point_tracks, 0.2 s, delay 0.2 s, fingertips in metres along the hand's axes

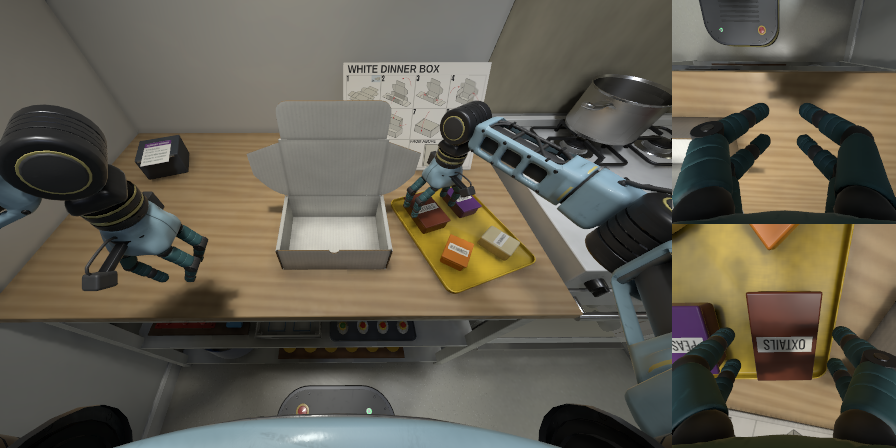R 244 -55 639, 0 62 79, -94 26 -21, 94, tips 18 -55 131, 19 55 132, -19 55 131, -19 -55 131. L -258 69 405, 0 61 79, -100 1 0, 28, tips 19 22 131, 19 -22 131, -19 -22 131, -19 22 131. Base. Head 0 52. Camera 1373, 0 -61 -79
0: (445.2, 164.8, 0.544)
1: (447.2, 196.5, 0.651)
2: (409.5, 207.3, 0.626)
3 thumb: (0.018, -0.055, 0.131)
4 index: (0.019, 0.055, 0.132)
5 middle: (-0.019, 0.055, 0.131)
6 ring: (-0.019, -0.055, 0.131)
10: (130.0, 219.2, 0.310)
11: (163.9, 264.7, 0.405)
12: (192.8, 264.5, 0.405)
13 thumb: (0.019, 0.022, 0.131)
14 index: (0.019, -0.022, 0.131)
15 middle: (-0.019, -0.022, 0.131)
16 ring: (-0.019, 0.022, 0.131)
base: (0.000, 0.000, 0.000)
head: (-0.002, 0.908)

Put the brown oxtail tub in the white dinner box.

0: (440.3, 175.7, 0.570)
1: (439.9, 205.4, 0.674)
2: (410.0, 214.2, 0.654)
3 thumb: (0.018, -0.044, 0.131)
4 index: (0.019, 0.045, 0.132)
5 middle: (-0.019, 0.044, 0.131)
6 ring: (-0.019, -0.044, 0.131)
10: (130.3, 219.1, 0.310)
11: (163.8, 264.7, 0.405)
12: (193.1, 264.5, 0.405)
